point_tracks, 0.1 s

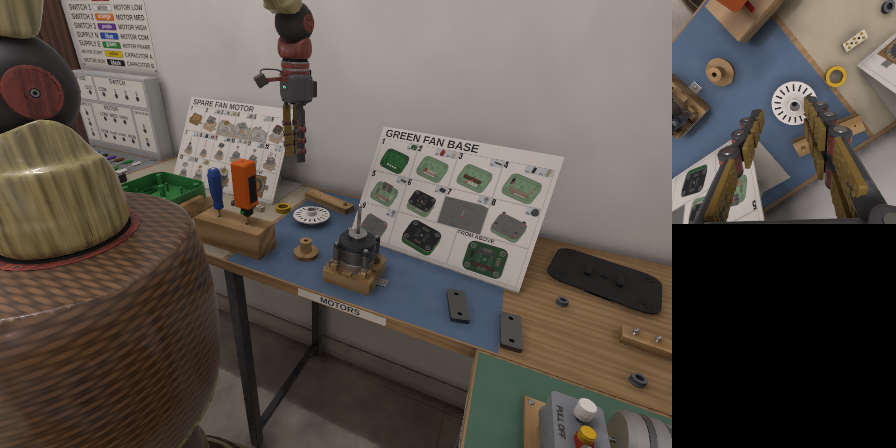R -97 -183 876, -3 88 48, -42 -45 79, 45. Base. Camera 484, 3 -88 -48
0: (295.0, 99.5, 0.819)
1: (300.4, 153.5, 0.850)
2: (291.8, 146.2, 0.902)
base: (0.000, 0.000, 0.000)

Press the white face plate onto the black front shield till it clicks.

0: (302.7, 110.8, 0.848)
1: (309.9, 162.3, 0.883)
2: (297.2, 155.2, 0.929)
